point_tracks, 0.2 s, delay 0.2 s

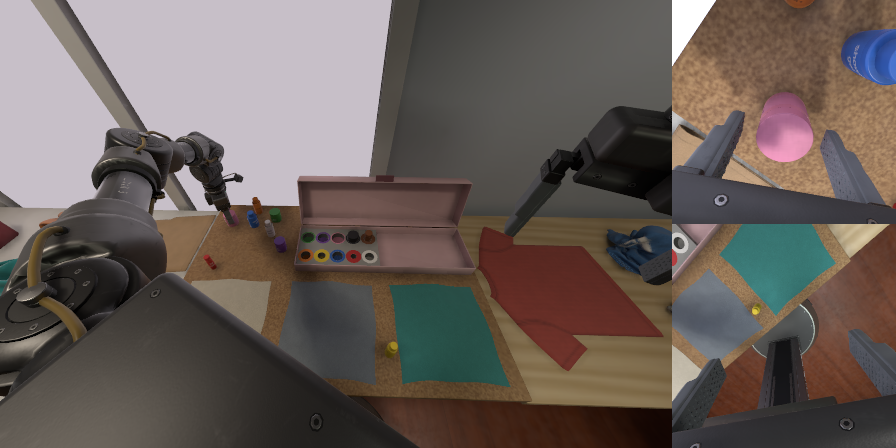R 255 22 233, 0 68 73, 87 37 -34, 110. L -419 -37 876, 0 68 73, 48 64 -60, 69. Base. Head 30 47. Camera 1465, 0 -68 -73
0: (728.5, 130.2, 0.145)
1: (509.4, 221.0, 0.255)
2: (665.5, 271.3, 0.211)
10: (216.1, 189.3, 0.788)
11: (230.1, 220.9, 0.849)
12: (225.8, 206.8, 0.903)
base: (0.000, 0.000, 0.000)
head: (0.525, 0.819)

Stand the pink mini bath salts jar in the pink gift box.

0: (728.9, 130.5, 0.145)
1: (509.6, 221.2, 0.255)
2: (665.8, 271.5, 0.211)
10: (216.9, 190.5, 0.793)
11: (230.7, 221.2, 0.856)
12: (226.7, 208.2, 0.905)
head: (0.524, 0.821)
